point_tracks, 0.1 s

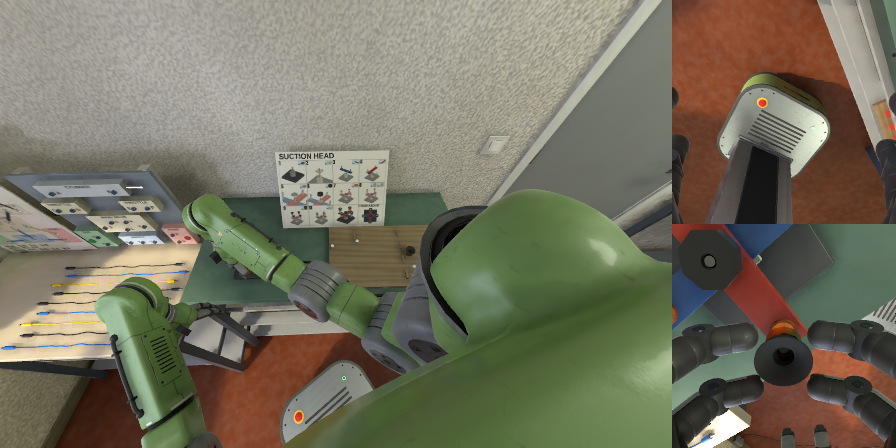R -295 135 710, 0 62 78, 83 44 -35, 27, tips 18 -22 131, 18 21 130, -18 22 130, -18 -21 130. L -387 305 620, 0 62 78, 44 -70 56, 126, tips 18 74 147, 18 -74 147, -18 -74 147, -18 74 147. Base. Head -35 52. Camera 746, 0 -62 -78
0: (227.7, 245.0, 0.616)
1: (236.8, 262.0, 0.718)
2: (246.9, 269.5, 0.702)
3: (0.018, -0.022, 0.131)
4: (0.018, 0.021, 0.130)
5: (-0.018, 0.022, 0.130)
6: (-0.018, -0.021, 0.130)
10: (170.2, 321.0, 0.526)
11: (214.8, 308.8, 0.661)
12: (172.9, 360.5, 0.580)
13: (0.018, 0.074, 0.147)
14: (0.018, -0.074, 0.147)
15: (-0.018, -0.074, 0.147)
16: (-0.018, 0.074, 0.147)
base: (0.000, 0.000, 0.000)
head: (-0.610, 0.901)

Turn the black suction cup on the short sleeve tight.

0: (227.5, 245.4, 0.615)
1: (234.6, 265.0, 0.711)
2: (248.9, 266.5, 0.708)
10: (170.2, 321.0, 0.526)
11: (214.8, 308.9, 0.661)
12: (172.8, 360.6, 0.580)
